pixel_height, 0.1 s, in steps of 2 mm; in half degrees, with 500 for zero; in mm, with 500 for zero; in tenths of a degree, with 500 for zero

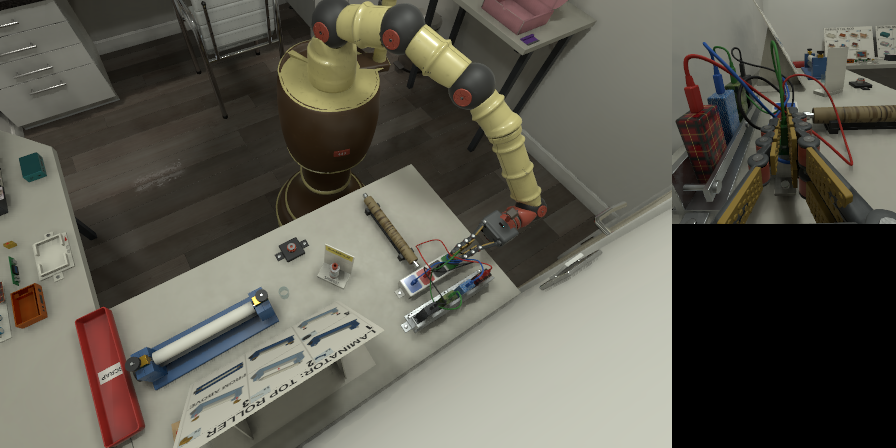R 384 876 382, -85 11 -52, -52 -1 85, 8. Base. Camera 1757, 4 88 48, 100 -4 0

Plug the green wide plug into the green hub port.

R455255434501500499492 B500500500
